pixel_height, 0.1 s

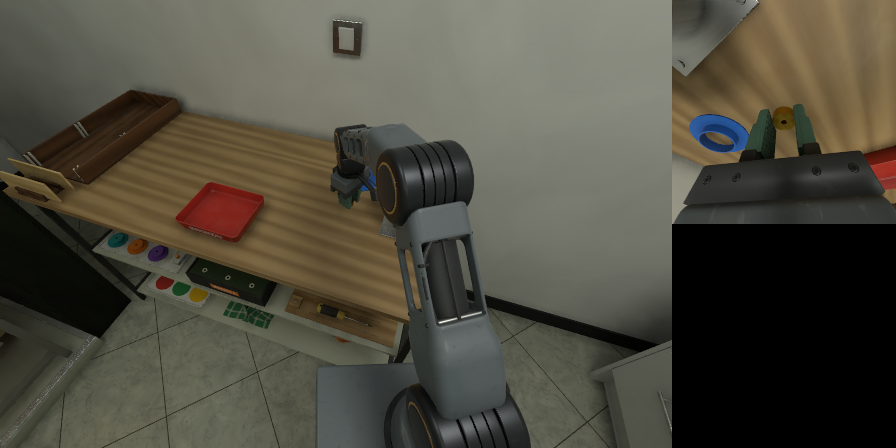R 37 586 582, 0 100 1, -66 1 -75, 25. Base. Head -2 50. Camera 661, 0 77 64, 100 0 0

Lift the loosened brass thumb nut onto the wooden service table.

R348208036501533501492 B500500500 E501500
